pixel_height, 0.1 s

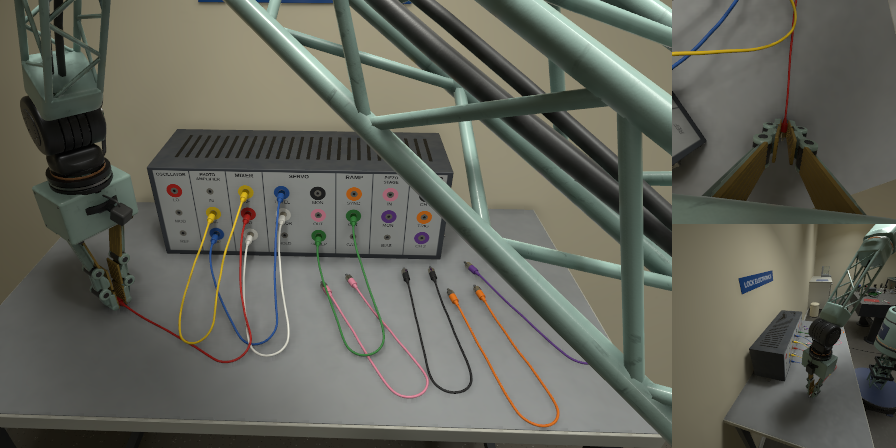R -402 593 670, -5 100 3, -58 0 -82, 12. Base. Camera 619, 0 55 84, 100 0 0

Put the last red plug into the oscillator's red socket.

R116283044500503500488 B500500500
